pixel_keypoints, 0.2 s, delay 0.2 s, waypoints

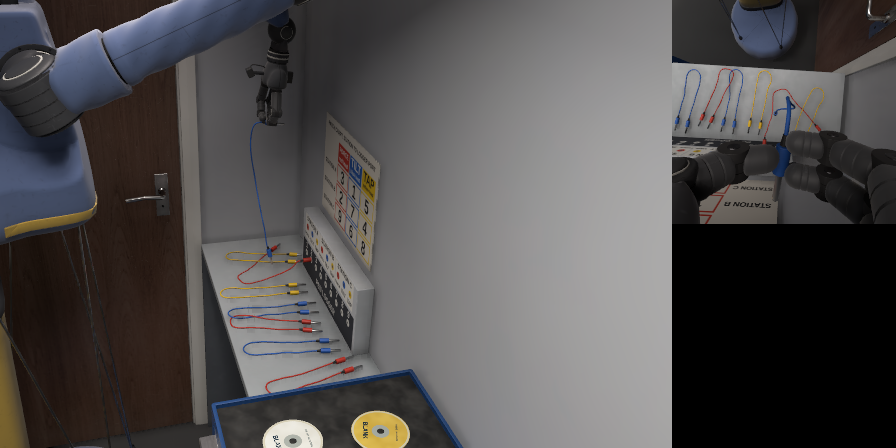R -194 -290 1956, -18 89 41, -31 -45 84, 4, tips 0 -16 159, 15 11 160, -15 12 161. Base. Camera 1144, 6 -89 -45

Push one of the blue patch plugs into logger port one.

R438287500433349502431347498t500508495i500494497m500492496 B500500500
